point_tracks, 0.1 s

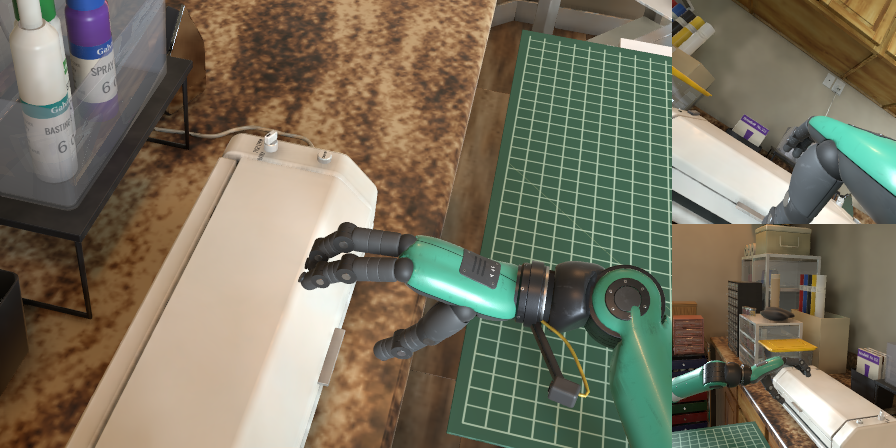R 19 89 1001, -76 34 55, -60 -68 -42, 102, tips 21 -4 153, 30 119 154, 6 119 155. Camera 897, 7 -73 -68
0: (449.4, 273.7, 0.935)
1: (387.6, 346.5, 1.027)
2: (317.0, 270.7, 0.976)
3: (0.021, -0.004, 0.153)
4: (0.030, 0.119, 0.154)
5: (0.006, 0.119, 0.155)

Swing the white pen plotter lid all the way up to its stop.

0: (446.1, 294.8, 0.956)
1: (382.0, 362.5, 1.047)
2: (315.8, 286.9, 0.994)
3: (0.021, -0.003, 0.154)
